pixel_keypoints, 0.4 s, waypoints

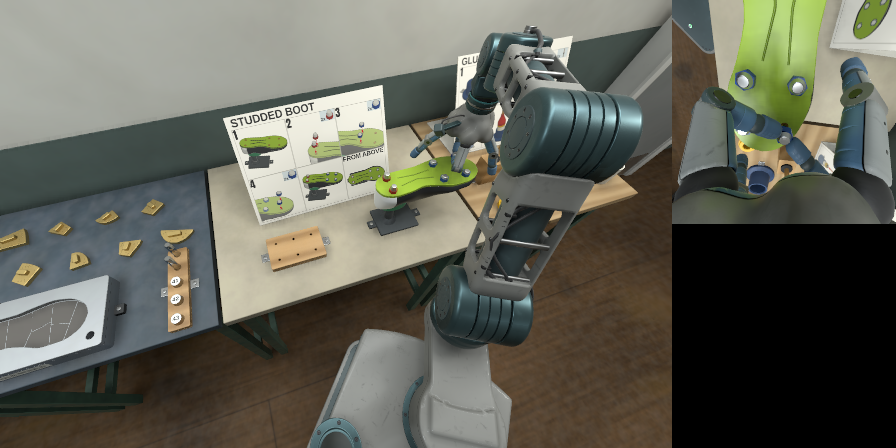R 304 -163 724, 0 54 84, 31 -80 51, 14, tips 0 -17 127, 99 0 155, 0 17 126, -98 0 155. Base. Head 25 57. Camera 1493, 0 -54 -84

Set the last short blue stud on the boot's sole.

R632352512613413516614405506t500502499i500500500m500497498r499500500
